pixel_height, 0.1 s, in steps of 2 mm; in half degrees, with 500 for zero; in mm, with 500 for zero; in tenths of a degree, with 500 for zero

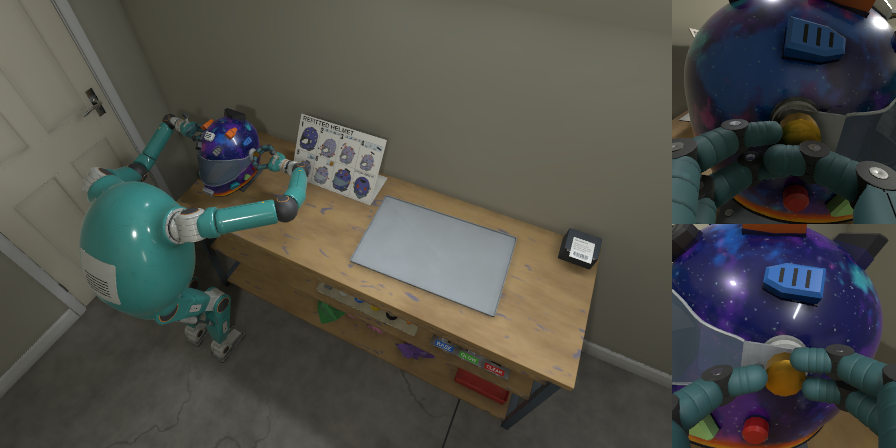R -408 1210 1349, -86 0 51, 50 -24 83, 18, tips 0 -20 129, 12 12 130, -12 19 130. L -655 1223 1497, 87 1 -50, -50 -10 -86, 0, tips 0 -3 122, 12 -9 134, -12 0 131. Base. Camera 2211, -4 79 62, 100 5 0

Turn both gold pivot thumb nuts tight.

R254153501500500500497t500501500i500501500m500497499 L205136495500501500500t500511507i500506496m500496499
